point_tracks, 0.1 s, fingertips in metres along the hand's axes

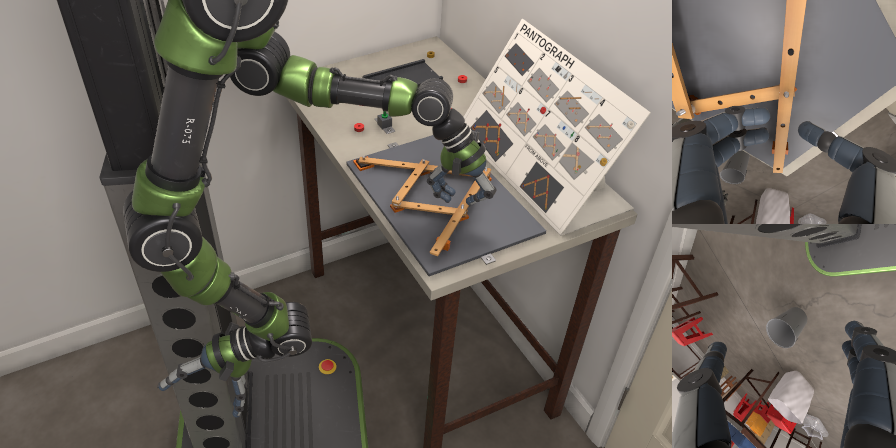R -251 322 1350, -48 73 49, 87 36 33, 126, tips 0 -75 146, 12 74 147, -12 74 147. L 256 -47 1489, 5 73 68, 87 30 -38, 28, tips 0 23 130, 12 -22 131, -12 -22 131. Base. Camera 1869, -4 -73 -69
0: (227.6, 353.6, 1.291)
1: (164.6, 383.1, 1.326)
2: (237.2, 404.9, 1.374)
3 thumb: (0.000, -0.075, 0.146)
4 index: (0.012, 0.074, 0.147)
5 middle: (-0.012, 0.074, 0.147)
10: (462.7, 154.3, 1.407)
11: (469.3, 203.6, 1.479)
12: (447.6, 196.9, 1.498)
13 thumb: (0.000, 0.023, 0.130)
14 index: (0.012, -0.022, 0.131)
15 middle: (-0.012, -0.022, 0.131)
base: (0.000, 0.000, 0.000)

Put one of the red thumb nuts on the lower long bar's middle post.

0: (227.5, 353.6, 1.291)
1: (164.6, 383.2, 1.326)
2: (237.2, 405.0, 1.374)
10: (462.7, 151.5, 1.402)
11: (469.1, 201.1, 1.475)
12: (447.5, 194.5, 1.493)
